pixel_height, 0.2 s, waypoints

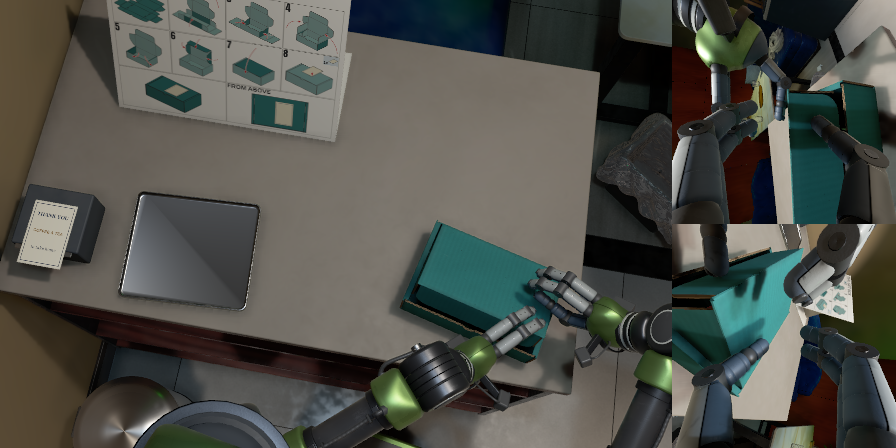R 334 1211 264, -73 41 54, -26 -91 33, 34, tips 0 -25 145, 12 26 146, -12 26 146. L 295 1211 199, 79 38 48, -26 92 -29, 59, tips 0 39 145, 12 -37 147, -12 -37 147. Base. Camera 1365, 0 96 29, 100 0 0

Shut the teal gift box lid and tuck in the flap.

R541290153500500501505t500495500i500500500m500502500 L521328155501500499486t500494500i500501499m500500500 B500500500
